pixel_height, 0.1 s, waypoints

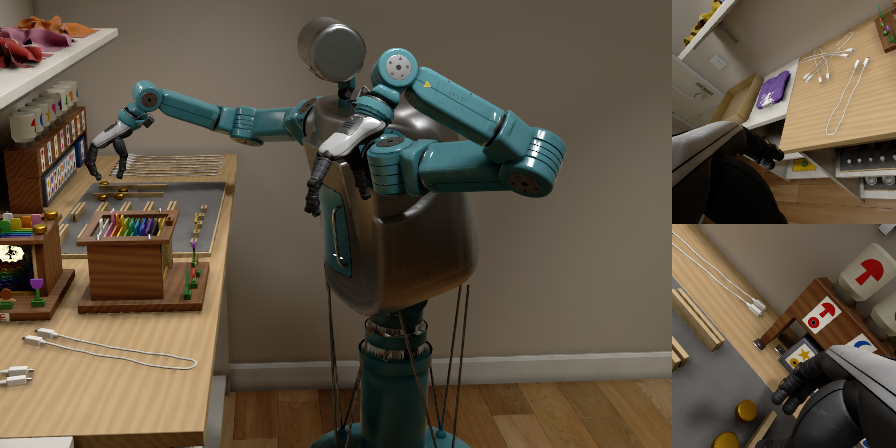R -575 562 2234, -1 100 -1, -98 -1 -21, 36, tips 15 21 124, 23 72 125, 6 73 125. L 7 392 1399, 0 100 0, 73 0 68, 96, tips 15 12 123, 21 -106 124, 4 -106 125. Base. Camera 638, 0 30 96, 100 -1 0

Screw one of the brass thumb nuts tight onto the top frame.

R103170066501507500499t500500500i500500500m500499500 L339199245500501500500 B500499500
